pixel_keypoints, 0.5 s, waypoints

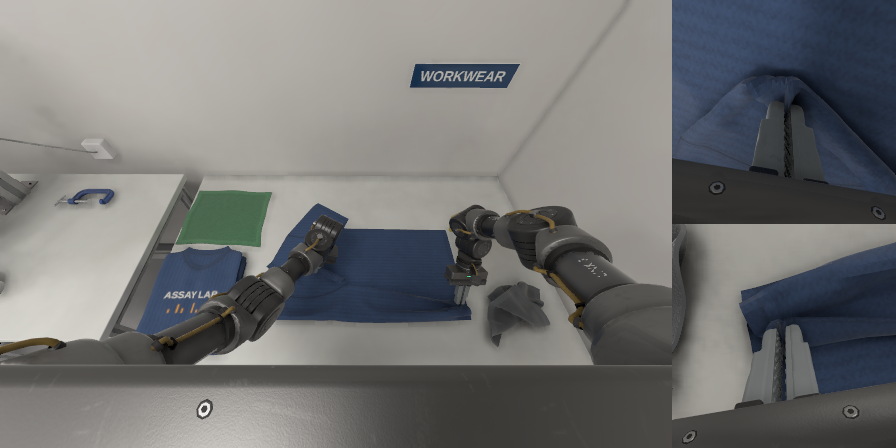R 409 250 811, 0 93 38, -100 0 0, 5. L -77 159 873, -25 68 68, 97 18 18, 3. Base. Head 0 55. Camera 1596, 0 -57 -82

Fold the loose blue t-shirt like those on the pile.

R629564500631610499614610499 L485533500485566503470563496 B500500500 E500500
